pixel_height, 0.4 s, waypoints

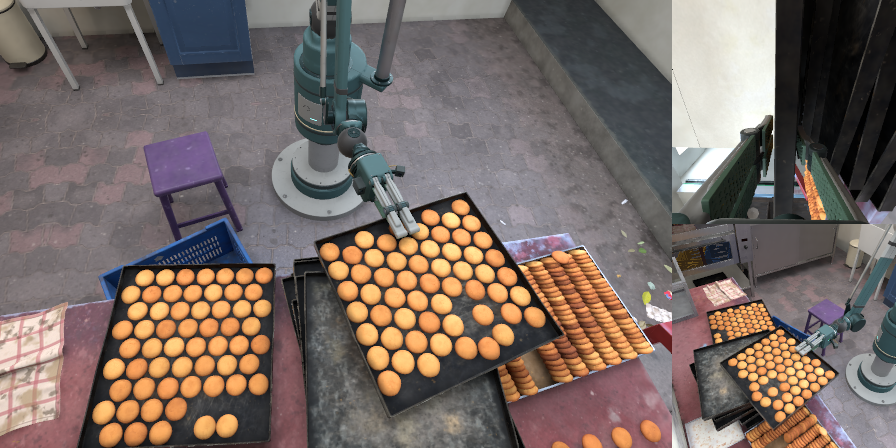R 221 802 466, 38 0 -92, -1 100 0, 37. Camera 991, 6 86 51, 100 -7 0

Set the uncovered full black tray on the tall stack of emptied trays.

R392212190516500507500
